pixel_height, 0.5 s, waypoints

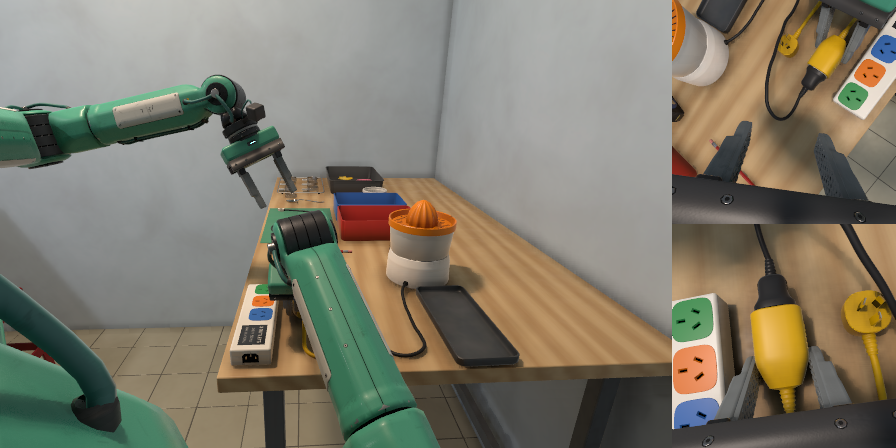R -47 367 613, -4 83 55, 100 0 7, 44. L -113 196 750, 48 87 -15, -81 37 -46, 58. Camera 388, 1 32 95, 100 -2 0

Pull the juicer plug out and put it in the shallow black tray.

R304281071501483500490 L279204177
